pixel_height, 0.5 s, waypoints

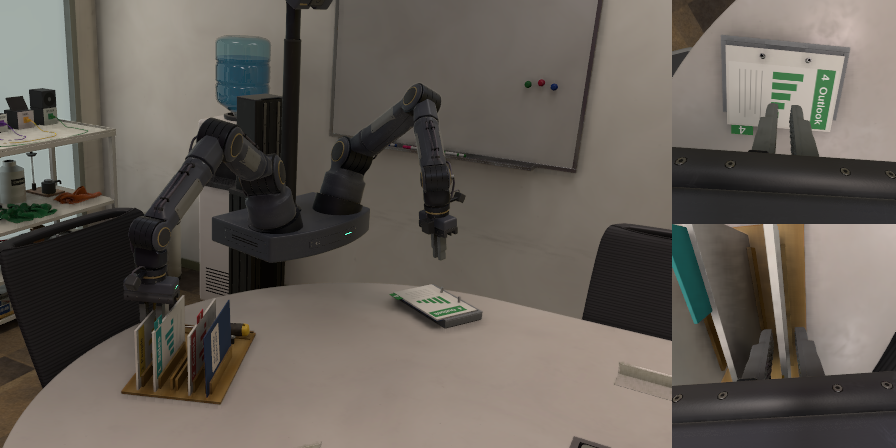R -374 729 1454, 0 100 0, -99 0 12, 22. L 320 666 1860, 15 98 9, 52 0 -85, 12. Base. Camera 836, 2 30 95, 100 -5 0

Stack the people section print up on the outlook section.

R152330101500500500478 L438253171 B500500500
